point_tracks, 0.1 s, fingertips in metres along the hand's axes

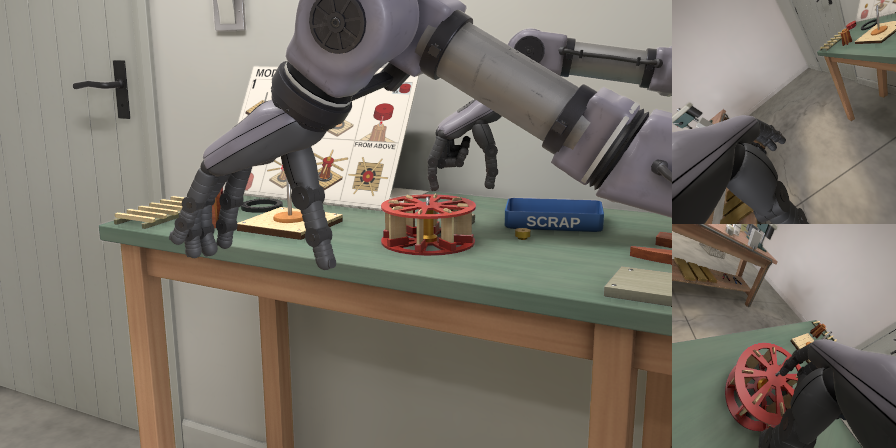R 200 -69 1308, 3 97 26, -99 0 11, 49, tips 15 3 124, 24 90 126, 5 43 74, -11 40 66, -27 38 59. L -60 20 722, 3 97 25, 85 11 -52, 96, tips 15 12 123, 26 -106 124, 5 -106 125, -16 -106 122, -40 -102 103. Base. Camera 1190, -3 -97 -25
0: (460.9, 104.6, 1.277)
1: (482.1, 179.7, 1.304)
2: (438.8, 180.1, 1.312)
3 thumb: (0.015, 0.003, 0.124)
4 index: (0.024, 0.090, 0.126)
5 middle: (0.005, 0.043, 0.074)
6 ring: (-0.011, 0.040, 0.066)
7 little: (-0.027, 0.038, 0.059)
10: (260.5, 110.0, 0.692)
11: (322.6, 254.8, 0.692)
12: (216.5, 238.2, 0.752)
13 thumb: (0.015, 0.012, 0.123)
14 index: (0.026, -0.106, 0.124)
15 middle: (0.005, -0.106, 0.125)
16 ring: (-0.016, -0.106, 0.122)
17 little: (-0.040, -0.102, 0.103)
base: (0.000, 0.000, 0.000)

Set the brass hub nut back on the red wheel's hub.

0: (492.7, 104.4, 1.277)
1: (513.2, 179.2, 1.306)
2: (469.8, 180.1, 1.311)
10: (260.7, 109.9, 0.692)
11: (322.6, 254.7, 0.693)
12: (216.5, 238.1, 0.752)
